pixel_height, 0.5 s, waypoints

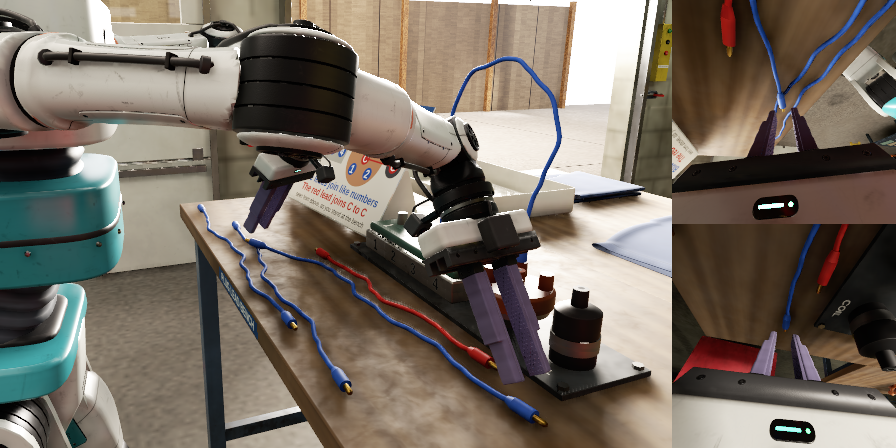R 200 323 556, 28 82 -50, 87 0 49, 28. L -149 322 1089, -44 84 32, -59 0 -80, 28. Base. Camera 380, 0 28 96, 100 0 0

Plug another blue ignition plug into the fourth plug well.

R519400015500498500500 L257239023497499496500 B500500500
